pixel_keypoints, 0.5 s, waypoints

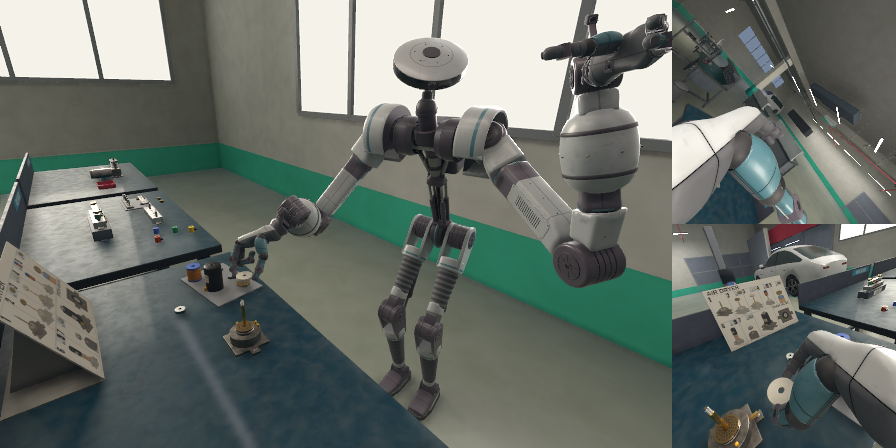R -283 153 1076, -14 95 -29, -97 -8 21, 28, tips 22 22 153, 22 88 155, 9 55 79. L 407 -280 538, -89 18 -43, -46 -19 87, 119, tips 21 13 152, 30 -130 154, 6 -130 154. Base. Camera 667, 0 -94 -35

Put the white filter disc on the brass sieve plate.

R415536387410600382400597381t500509499i501492498m500500500 L799233500715245500815210500 B500500500
